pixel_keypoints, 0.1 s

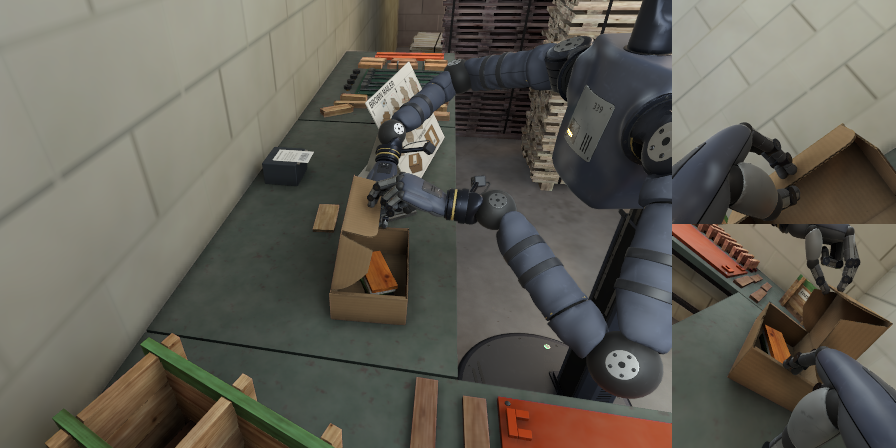R 123 -19 1128, -6 95 30, -25 28 -93, 96, tips 15 -12 123, 24 106 124, 7 106 125, -10 41 66, -21 39 59. L 86 -36 903, -74 39 55, 61 73 31, 12, tips 15 -32 125, 24 -57 125, 9 -60 126, -10 -42 56, -22 -42 51. Base. Camera 1528, -4 -82 -58

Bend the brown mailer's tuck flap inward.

R551423505551483504545503513t500500500i500500500m500483502l500500500 L595442508555500514535462503t500522498i500477500m499478497r500501506l500502505 B500500500
